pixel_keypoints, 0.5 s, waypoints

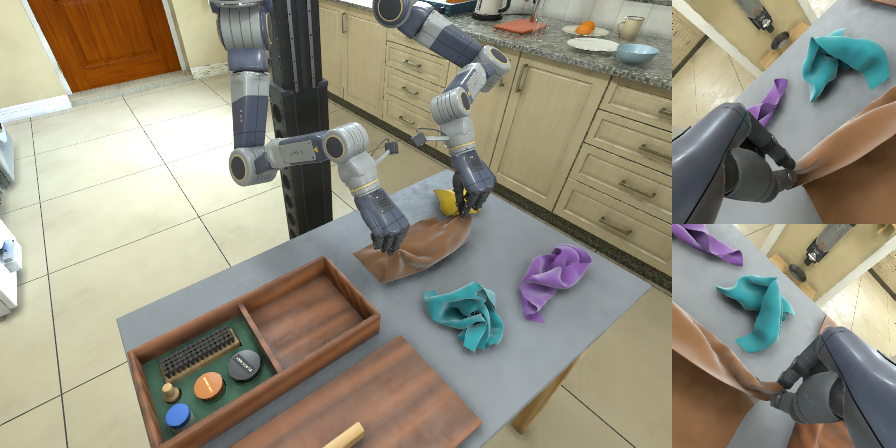R 109 52 782, 3 76 65, 65 48 -59, 0, tips 13 41 125, 17 52 126, 6 45 63, -10 42 56, -22 41 51. L 295 -28 867, 3 76 64, -46 -56 69, 0, tips 12 -40 125, 16 -53 126, 6 -45 63, -10 -43 56, -22 -42 51. Base. Camera 654, -3 -76 -65

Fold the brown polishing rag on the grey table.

R543458543537521539543528539t503520493i503482492m500499500r500500500l501500500 L622408538610469534616476535t505480493i504520492m500501501r500500500l501500500 B500500500
